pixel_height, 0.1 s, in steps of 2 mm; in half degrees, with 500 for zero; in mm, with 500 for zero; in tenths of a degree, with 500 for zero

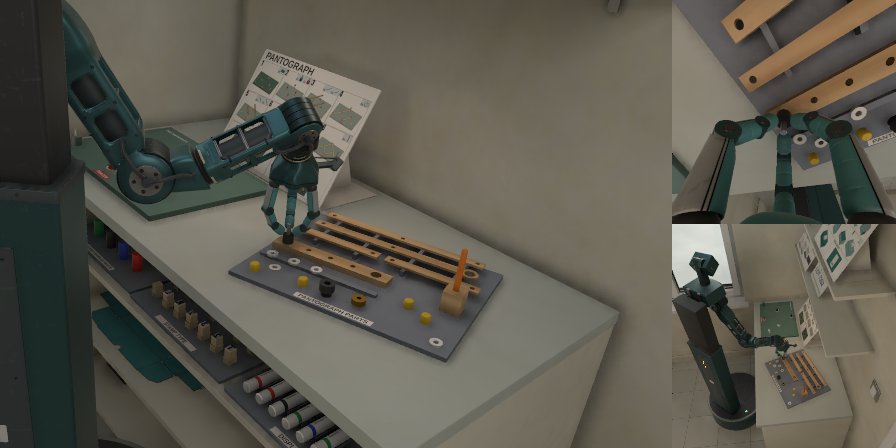R -26 556 1135, 0 100 0, 2 0 -100, 19, tips 0 -17 153, 15 9 152, -15 9 152. Base. Camera 1393, 5 43 90, 99 -12 0

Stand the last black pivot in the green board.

R288225419500500500491t500505500i496498500m504498500 B500500500
